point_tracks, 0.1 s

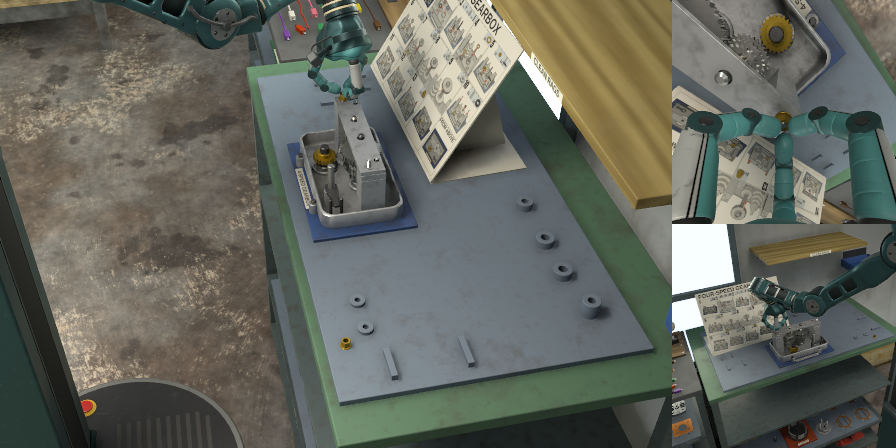R 15 -242 1682, 1 74 67, -43 -60 67, 9, tips 0 -12 136, 12 7 137, -10 6 136. Base. Camera 1941, -1 -75 -66
0: (342.9, 35.3, 1.601)
1: (346.6, 96.3, 1.672)
2: (339.9, 88.5, 1.691)
3: (0.000, -0.012, 0.136)
4: (0.012, 0.007, 0.137)
5: (-0.010, 0.006, 0.136)
base: (0.000, 0.000, 0.000)

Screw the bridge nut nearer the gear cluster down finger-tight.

0: (342.2, 33.9, 1.599)
1: (348.8, 94.1, 1.672)
2: (336.4, 89.0, 1.685)
3: (0.000, -0.015, 0.141)
4: (0.009, 0.005, 0.136)
5: (-0.011, 0.006, 0.137)
